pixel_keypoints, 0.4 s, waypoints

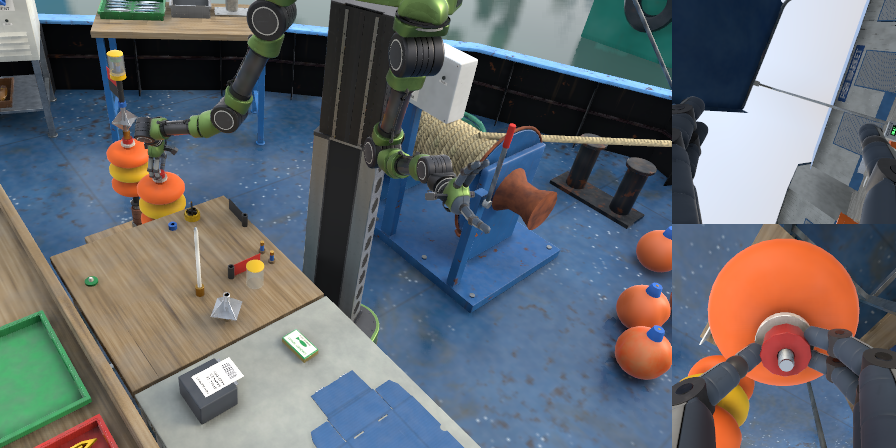R -680 -198 2229, -10 78 62, -15 60 -79, 33, tips 0 -25 145, 12 25 146, -12 25 146. L 334 -63 1324, 30 5 -95, 10 99 9, 126, tips 0 75 145, 12 -74 147, -12 -74 147. Base. Camera 2178, 10 -77 -63

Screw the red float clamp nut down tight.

R321382500328419495319423506t500503499i500498499m500498499 L618456500647505501642410500 B500500500
